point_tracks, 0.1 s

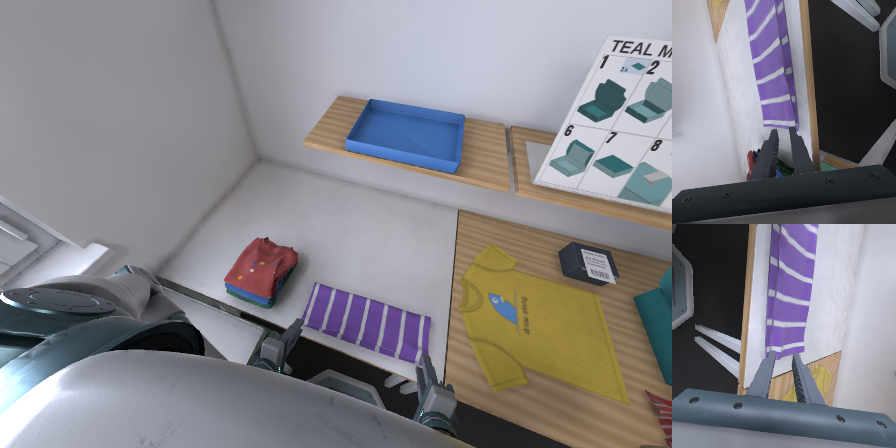R 233 379 655, 20 -15 97, 26 -94 -20, 30. L -112 304 722, 29 -20 94, -19 95 26, 20. Base. Head 18 52. Camera 1599, 0 -61 -79
0: (430.2, 403.9, 0.539)
1: (419.2, 372.6, 0.661)
2: (425.5, 357.1, 0.650)
10: (276.2, 354.8, 0.609)
11: (296.1, 331.9, 0.727)
12: (298.1, 320.5, 0.716)
base: (0.000, 0.000, 0.000)
head: (0.315, 0.909)

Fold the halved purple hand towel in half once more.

0: (427.8, 390.5, 0.543)
1: (416.7, 364.9, 0.664)
2: (423.8, 349.0, 0.656)
10: (275.0, 354.9, 0.608)
11: (295.1, 331.9, 0.726)
12: (297.1, 320.5, 0.716)
